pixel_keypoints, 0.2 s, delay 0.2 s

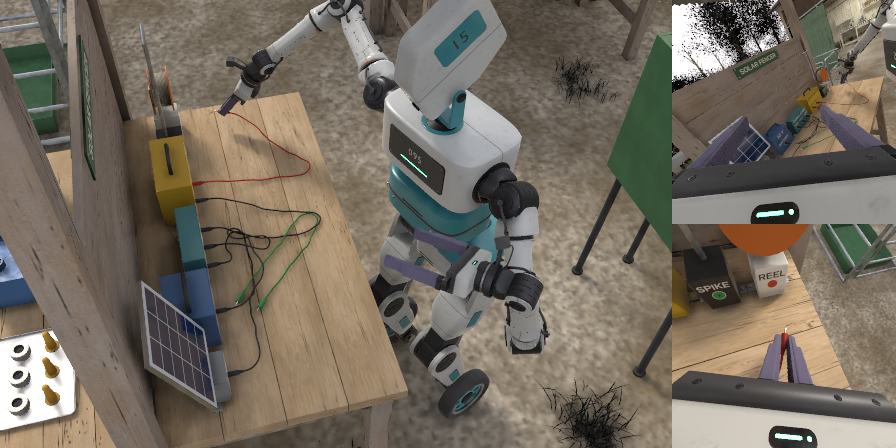R -364 -372 2347, -57 45 68, 19 -74 65, 11. L 146 50 1511, -85 -32 42, 52 -39 76, 128. Base. Camera 1592, 0 -66 -75

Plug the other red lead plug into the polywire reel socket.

R393290506374330502375324499 L620563500 B500500500
